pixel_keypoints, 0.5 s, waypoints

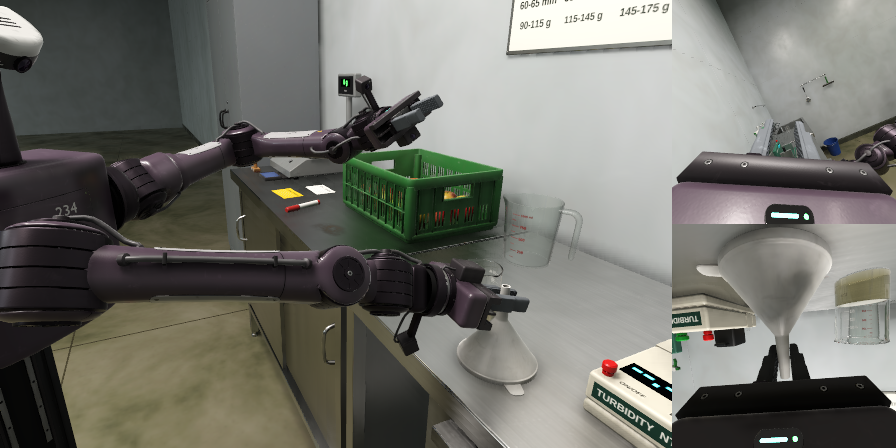R 256 110 616, 93 15 34, -28 -31 91, 16. L 142 -181 675, 34 4 -94, -75 61 -24, 30. Camera 1307, -1 -94 -33

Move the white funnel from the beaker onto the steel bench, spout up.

R605601502687626488663601514 L554349500578342500600316500
